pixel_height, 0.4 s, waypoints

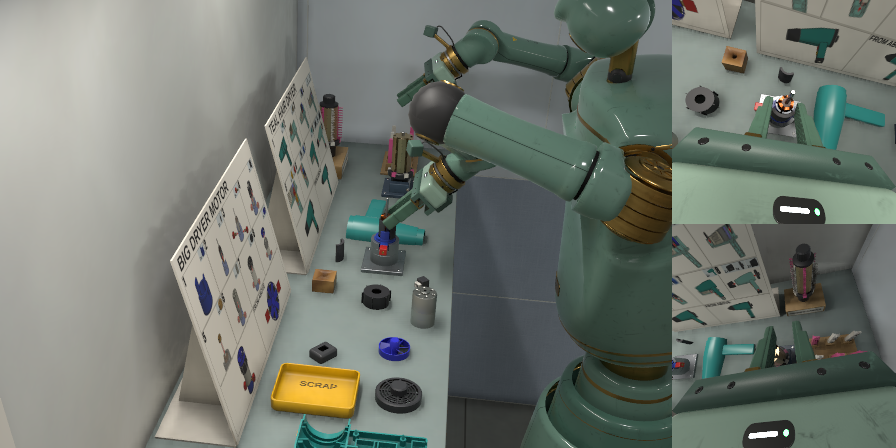R 168 646 1866, -77 64 5, 7 0 100, 24. L 126 749 1482, -69 71 10, 15 0 99, 31. Base. Camera 851, 1 46 89, 100 -3 0

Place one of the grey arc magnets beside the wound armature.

R403097205 L389216101500500500490 B500500500
